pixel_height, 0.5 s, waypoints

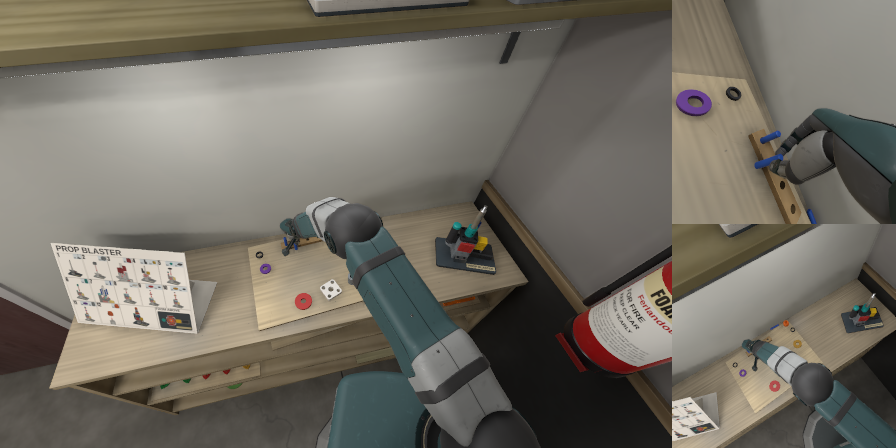R -150 863 617, 12 99 10, -65 0 76, 0, tips 15 36 124, 17 57 125, 6 44 66. Base. Head 11 51. Camera 927, 0 78 63, 100 0 0

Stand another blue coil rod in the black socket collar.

R300234093500501500500t501512496i501489496m500501496 B500500500
